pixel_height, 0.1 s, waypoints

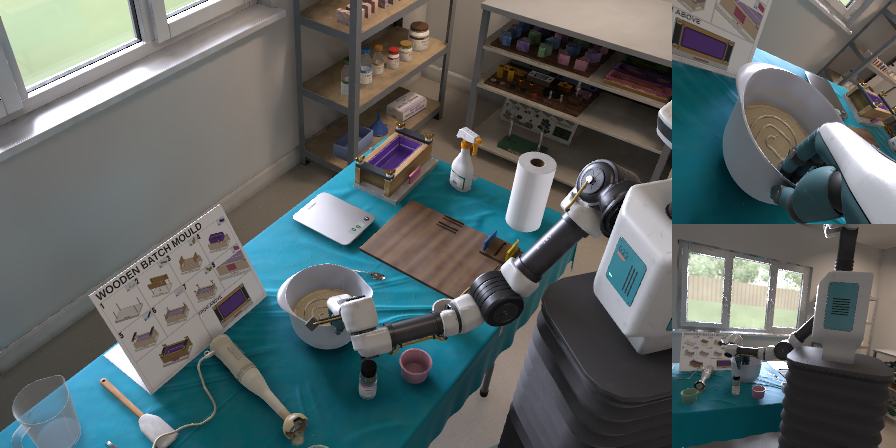R 4 1313 1066, -2 100 7, -28 -7 96, 0, tips 15 42 124, 20 54 126, 4 53 125, -12 58 121, -27 62 109. Base. Camera 1434, 0 67 74, 100 0 0

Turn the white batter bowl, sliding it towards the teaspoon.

R337328121500499500500t505533481i499477489m501488494r500496499l500498500 B501500500
